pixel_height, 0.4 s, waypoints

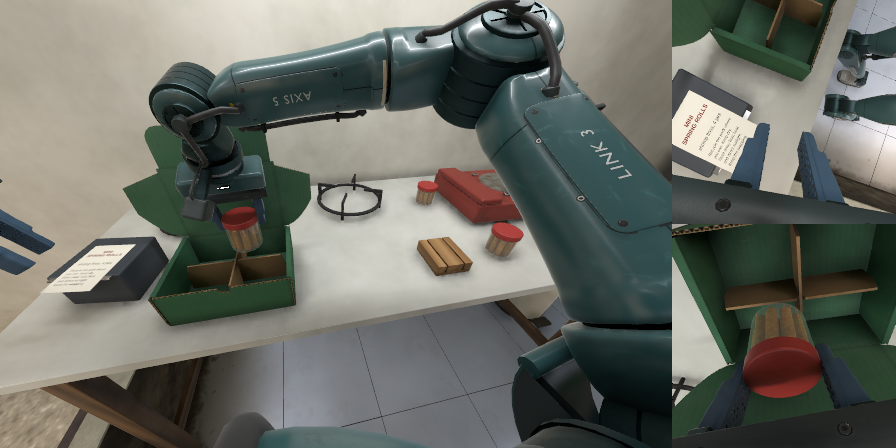R -172 231 337, -9 94 32, -96 1 -29, 58. L -392 196 209, 36 92 12, 33 -1 -94, 28. Base. Head -19 36. Camera 373, 0 58 81, 100 0 0

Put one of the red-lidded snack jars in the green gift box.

R200219139500513501490 L026252178500500500500 B500500500
